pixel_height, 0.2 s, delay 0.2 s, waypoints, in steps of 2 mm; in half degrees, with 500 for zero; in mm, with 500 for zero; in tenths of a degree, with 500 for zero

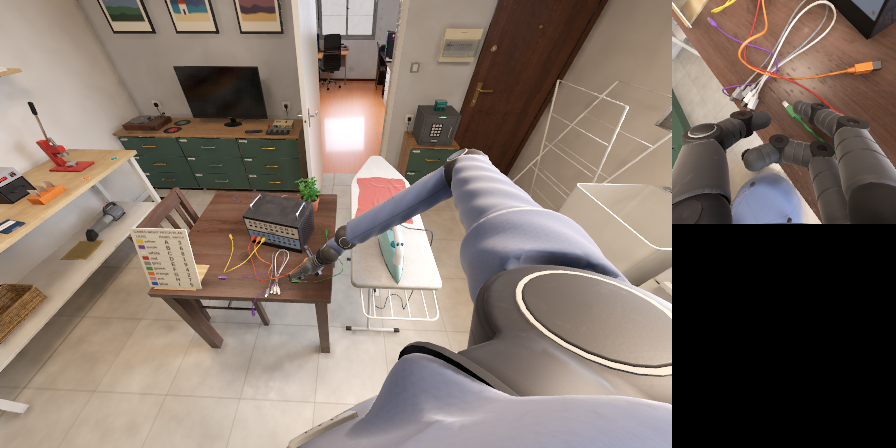R -172 908 613, -56 81 16, 69 36 63, 3, tips 0 -28 169, 15 20 178, -15 -25 119. Base. Camera 1731, 0 69 72, 100 0 0

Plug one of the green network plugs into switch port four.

R301276405534497513499i500501499m500500500 B500500500
